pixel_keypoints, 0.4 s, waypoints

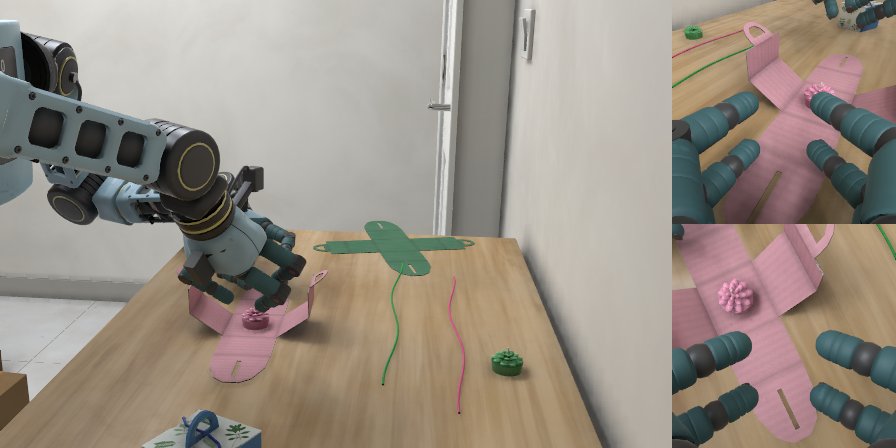R -89 82 865, 29 65 71, 87 13 -47, 33, tips 19 -25 109, 19 25 110, -19 24 109, -19 -24 109. L -97 61 1040, 37 45 -81, -92 9 -38, 32, tips 19 24 131, 19 -24 131, -19 -25 131, -19 24 131. Base. Camera 1237, 1 -96 -27

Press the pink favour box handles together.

R384509491395603494440613500t500500500i500500500m500500499r500500499 L405499503409561503448555504t500500500i500500500m500501500r500500500 B500500500
